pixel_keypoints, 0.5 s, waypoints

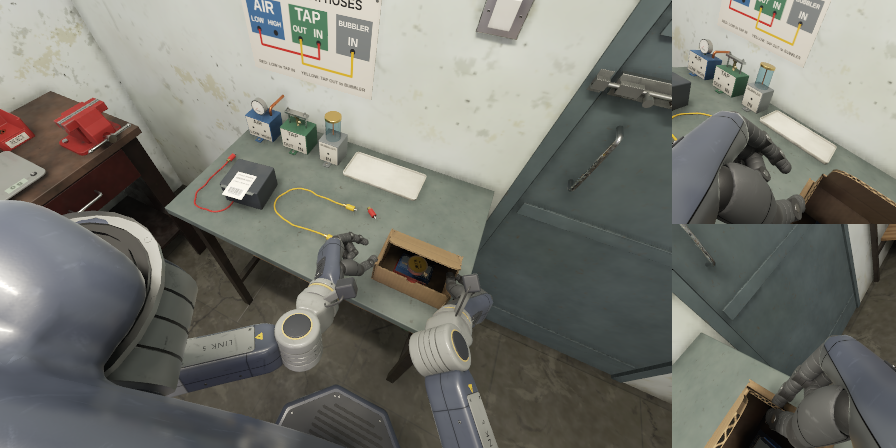R 256 116 649, -5 -39 92, 97 20 14, 0, tips 16 38 125, 16 54 126, 6 45 64, -10 43 57, -22 41 52. L 63 54 615, 76 -7 65, 41 82 -39, 12, tips 15 -27 125, 16 -66 125, 7 -44 74, -10 -40 66, -22 -39 59. Base. Head 26 55. Camera 707, 0 -57 -82

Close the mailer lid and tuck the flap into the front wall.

R645635504612579504621582504t501509497i501493498m500500500r500500500l500501500 L487552453539553458534524446t500500500i500498500m500500499r500500500l500500500 B500500500 E498497
